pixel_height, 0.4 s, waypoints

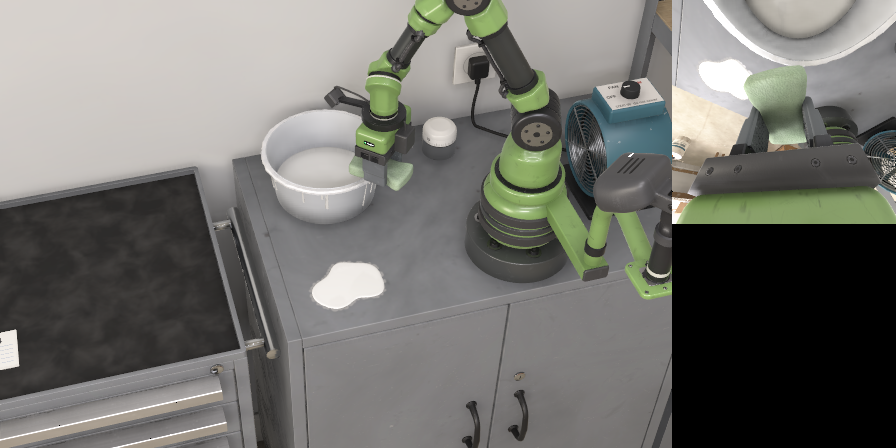R 62 1189 1321, 0 100 1, 49 -1 87, 41. Camera 1347, -1 71 71, 100 1 0

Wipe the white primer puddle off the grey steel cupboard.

R346226107499542501499
